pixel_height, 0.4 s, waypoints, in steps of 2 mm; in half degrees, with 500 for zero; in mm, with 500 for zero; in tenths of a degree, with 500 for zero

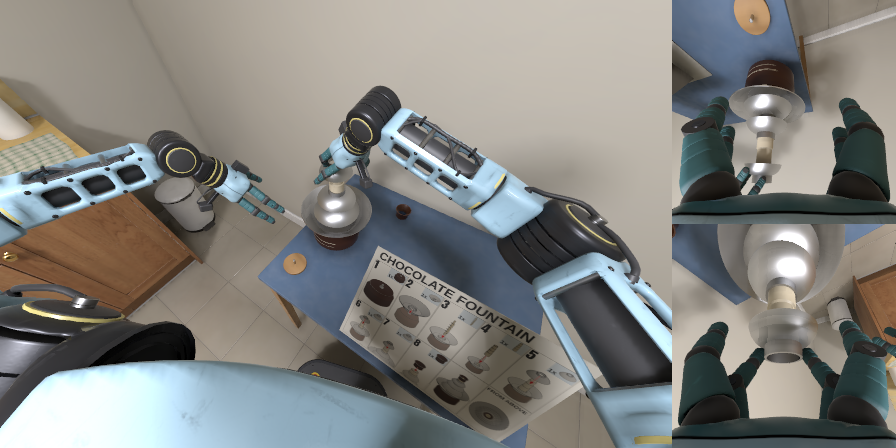R 8 372 457, -23 84 49, -90 0 -43, 112, tips 18 -66 131, 19 66 131, -19 28 136, -19 -29 136. L -189 433 402, 44 85 30, -58 1 81, 112, tips 18 66 131, 19 -66 131, -19 -66 131, -19 66 131. Base. Camera 1463, 0 80 59, 100 0 0

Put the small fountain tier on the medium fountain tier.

R339168542500500500499t500500500i500500500m500482496r500520496 L263197515500501500500t500500500i500500500m500500500r500500500 B500500500
